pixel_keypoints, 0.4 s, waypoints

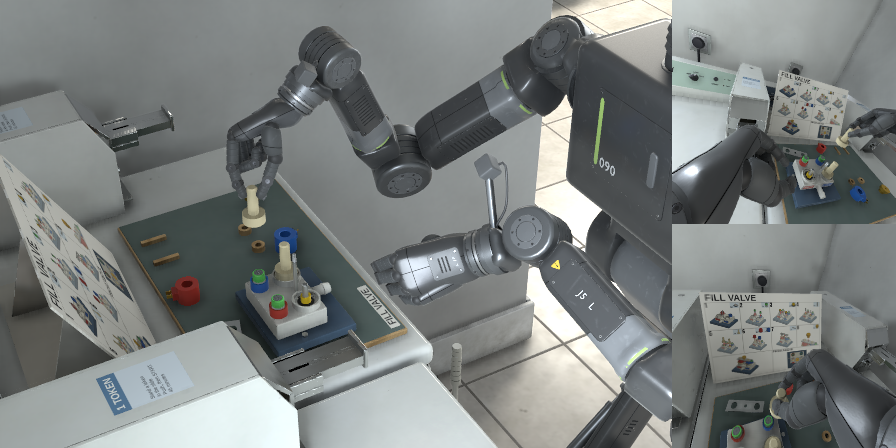R -122 -50 1628, -4 99 11, -99 -5 12, 4, tips 15 33 124, 16 60 125, 7 45 63, -10 42 56, -22 41 51. L 72 50 1501, -41 7 91, 85 -33 41, 6, tips 15 -31 124, 15 -63 126, 6 -43 74, -10 -40 66, -21 -39 59. Base. Camera 1141, -3 -81 -59

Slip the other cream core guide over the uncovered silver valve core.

R455358479464484479450484478t501509498i502492498m500499501r500500500l501499501 L596549500562549500543560499t500500500i500500499m500500500r500500500l500500500 B500500500
